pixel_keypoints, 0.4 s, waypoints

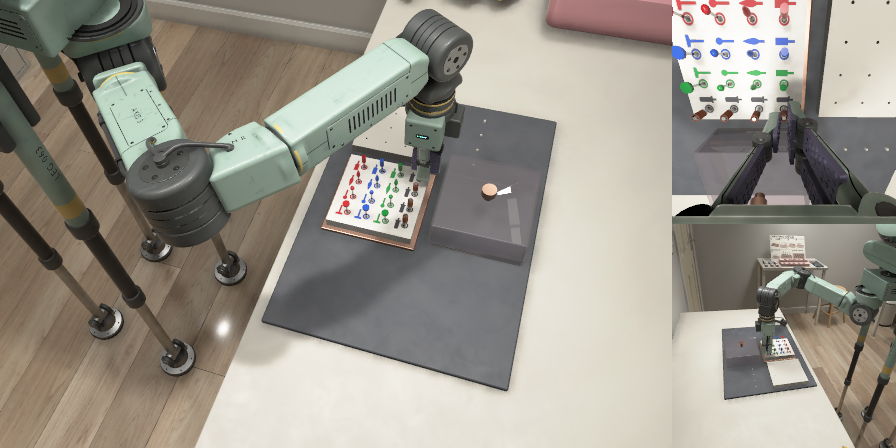R 139 -88 990, 6 55 83, 31 -80 51, 7. Base. Camera 1628, -6 -55 -83

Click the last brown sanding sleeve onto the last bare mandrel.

R592333495586419497589404494 B500500500
